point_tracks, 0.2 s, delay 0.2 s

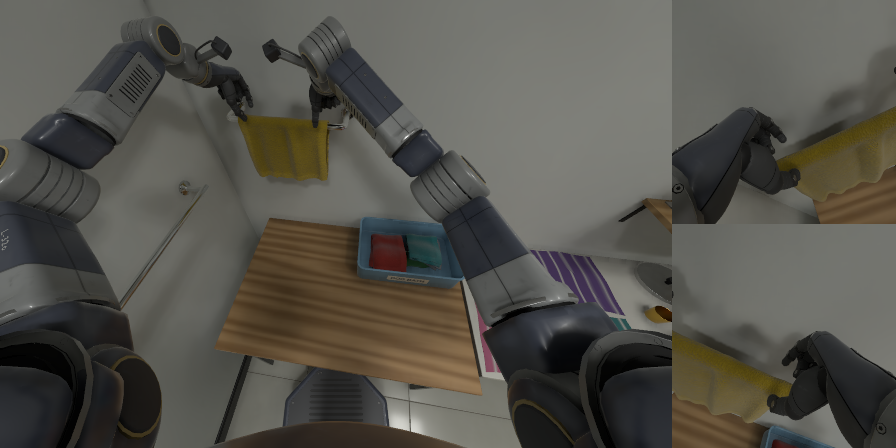R -48 -293 602, -18 44 88, 18 -86 47, 30, tips 15 15 124, 15 78 125, 6 44 74, -10 40 66, -21 39 59. L -247 -317 620, 22 49 84, -11 87 -48, 27, tips 15 -18 124, 15 -76 125, 6 -43 73, -10 -40 65, -21 -39 59. Base. Head 0 52. Camera 886, 0 -61 -79
0: (322.8, 66.6, 0.496)
1: (315.0, 119.8, 0.590)
2: (319.0, 107.9, 0.614)
3: (0.015, 0.015, 0.124)
4: (0.015, 0.078, 0.125)
5: (0.006, 0.044, 0.074)
6: (-0.010, 0.040, 0.066)
7: (-0.021, 0.039, 0.059)
10: (216.6, 60.7, 0.519)
11: (243.0, 113.8, 0.609)
12: (248.1, 103.2, 0.631)
13: (0.015, -0.018, 0.124)
14: (0.015, -0.076, 0.125)
15: (0.006, -0.043, 0.073)
16: (-0.010, -0.040, 0.065)
17: (-0.021, -0.039, 0.059)
base: (0.000, 0.000, 0.000)
head: (0.000, 0.908)

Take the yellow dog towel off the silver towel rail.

0: (323.3, 75.4, 0.512)
1: (315.9, 125.3, 0.607)
2: (319.3, 115.1, 0.628)
3: (0.015, 0.021, 0.124)
4: (0.015, 0.072, 0.125)
5: (0.006, 0.043, 0.073)
6: (-0.010, 0.041, 0.066)
10: (220.2, 69.3, 0.536)
11: (245.4, 119.5, 0.626)
12: (250.1, 110.0, 0.647)
13: (0.016, -0.022, 0.124)
14: (0.016, -0.072, 0.125)
